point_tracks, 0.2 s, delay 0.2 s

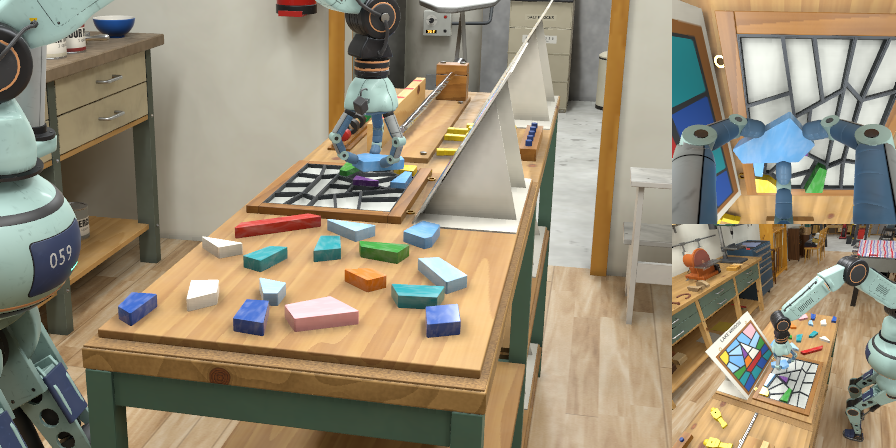R 60 -108 1809, 0 96 29, -73 -20 65, 46, tips 0 -31 137, 26 15 134, -27 15 133. Base. Camera 519, 0 -95 -30
0: (370.5, 92.1, 1.773)
1: (384.0, 163.9, 1.787)
2: (355.6, 157.6, 1.830)
3: (0.000, -0.031, 0.137)
4: (0.026, 0.015, 0.134)
5: (-0.027, 0.015, 0.133)
base: (0.000, 0.000, 0.000)

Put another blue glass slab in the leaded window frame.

0: (367.1, 94.6, 1.866)
1: (379.0, 161.3, 1.891)
2: (353.9, 158.0, 1.914)
3: (0.000, -0.017, 0.130)
4: (0.009, 0.007, 0.124)
5: (-0.010, 0.005, 0.125)
